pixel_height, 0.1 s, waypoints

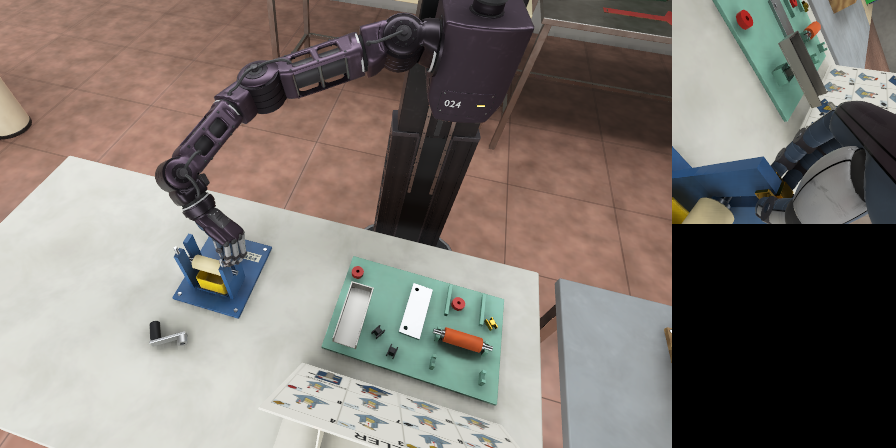R -210 717 450, -10 94 -32, 96 1 -27, 14, tips 13 27 104, 17 52 106, 4 53 105, -11 46 101, -23 49 92. Base. Camera 860, 2 80 60, 100 -3 0

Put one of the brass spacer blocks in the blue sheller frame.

R230261118500500500486t501508498i500494499m500497499r500501501l500501500 B500500500
